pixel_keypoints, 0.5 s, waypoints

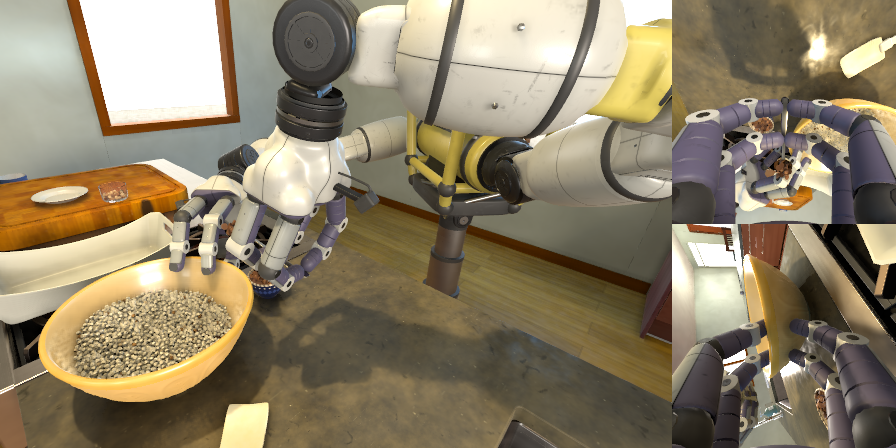R -265 92 646, -4 74 -68, 2 68 74, 26, tips 29 -30 234, 29 22 234, -29 20 234, -29 -26 234. L -80 68 552, -19 79 58, -55 40 -73, 5, tips 29 16 210, 29 -14 211, -29 -12 211, -29 13 210. Camera 466, 3 -90 -43

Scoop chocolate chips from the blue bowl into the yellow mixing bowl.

R381502502360561509366576492t500504499i500494498m500496499r500507498 L413485344409596354421588346t500496498i500505497m500504498r500498499
